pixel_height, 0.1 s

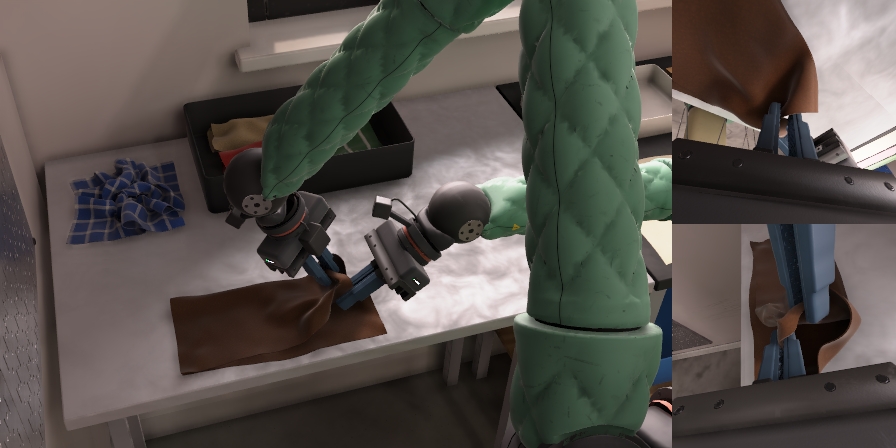R 13 901 868, -77 59 -23, -29 0 96, 2. L -15 871 891, 42 90 12, 53 -35 77, 11. Camera 943, 0 66 75, 100 0 0

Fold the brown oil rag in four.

R347301035500500500503 L328277055505505496497
